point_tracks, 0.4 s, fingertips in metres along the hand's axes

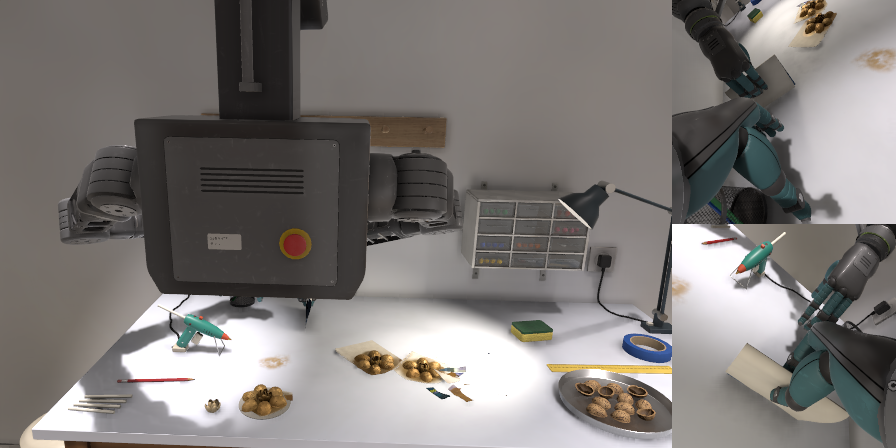R -90 228 1418, -3 96 28, -100 -2 -5, 0, tips 16 31 125, 21 46 124, 4 47 125, -13 48 122. L -278 206 1402, -15 96 24, -99 -13 -9, 96, tips 15 11 123, 21 -104 125, 4 -105 125, -12 -105 122. Base. Camera 1395, 2 -97 -25
0: (304.8, 262.3, 1.384)
1: (307.7, 300.6, 1.418)
2: (300.9, 300.5, 1.417)
3 thumb: (0.016, 0.031, 0.125)
4 index: (0.021, 0.046, 0.124)
5 middle: (0.004, 0.047, 0.125)
6 ring: (-0.013, 0.048, 0.122)
10: (244.0, 254.9, 1.373)
11: (219.5, 291.3, 1.397)
12: (259.5, 296.1, 1.408)
13 thumb: (0.015, 0.011, 0.123)
14 index: (0.021, -0.104, 0.125)
15 middle: (0.004, -0.105, 0.125)
16 ring: (-0.012, -0.105, 0.122)
base: (0.000, 0.000, 0.000)

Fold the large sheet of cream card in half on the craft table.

0: (307.5, 261.9, 1.368)
1: (307.5, 299.2, 1.411)
2: (300.9, 298.0, 1.413)
3 thumb: (0.015, 0.035, 0.124)
4 index: (0.021, 0.045, 0.124)
5 middle: (0.005, 0.045, 0.125)
10: (244.1, 255.2, 1.373)
11: (219.5, 291.6, 1.397)
12: (259.6, 296.4, 1.407)
13 thumb: (0.015, 0.010, 0.124)
16 ring: (-0.012, -0.104, 0.122)
